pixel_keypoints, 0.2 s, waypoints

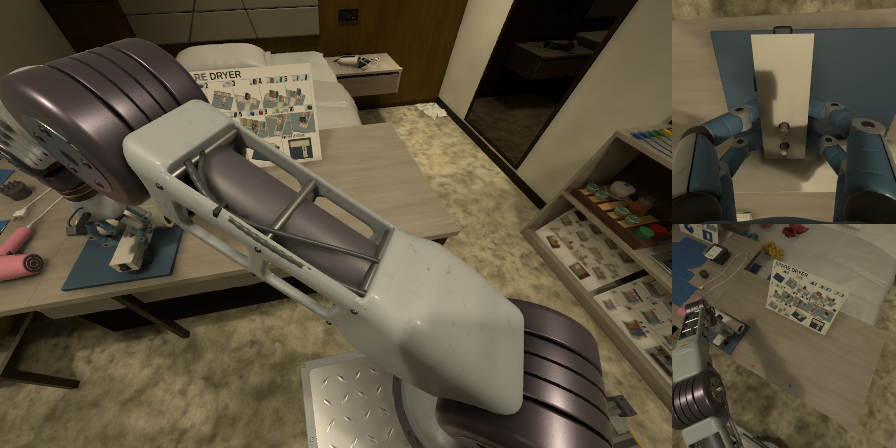R -497 30 610, 0 63 78, -98 14 -11, 38, tips 19 -27 145, 18 28 145, -18 27 145, -18 -27 145. Base. Camera 559, 0 -63 -78

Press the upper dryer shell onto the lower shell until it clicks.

R260464497306513496288517499t500538480i500447467m500447467r500552468 B500500500
